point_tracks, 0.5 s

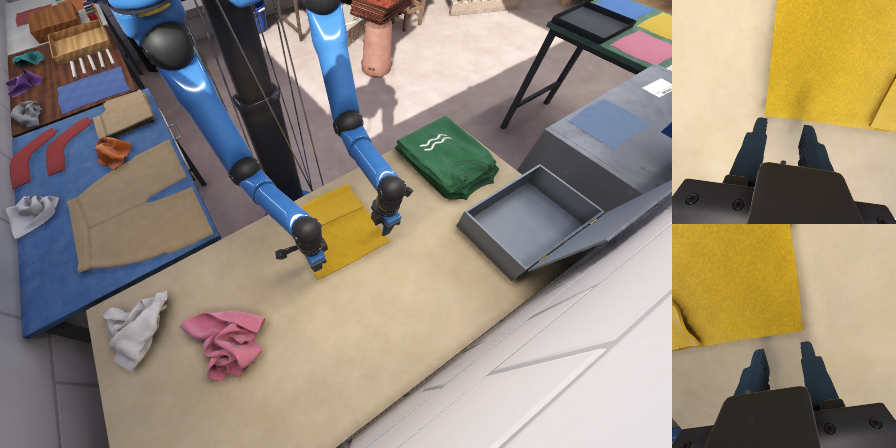R -69 122 976, 2 47 88, 48 77 -42, 36. L 159 10 1029, 2 47 88, -48 -77 42, 36. Base. Camera 1792, -6 -52 -85
0: (309.9, 246.1, 0.870)
1: (309.7, 253.8, 0.987)
2: (317.4, 268.1, 0.964)
10: (386.1, 207.8, 0.923)
11: (377.2, 219.6, 1.041)
12: (386.1, 232.3, 1.017)
base: (0.000, 0.000, 0.000)

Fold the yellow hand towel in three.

0: (317.2, 257.1, 0.910)
1: (315.9, 263.2, 1.028)
2: (323.7, 277.0, 1.005)
10: (387.6, 219.6, 0.965)
11: (378.8, 229.7, 1.083)
12: (387.5, 242.0, 1.059)
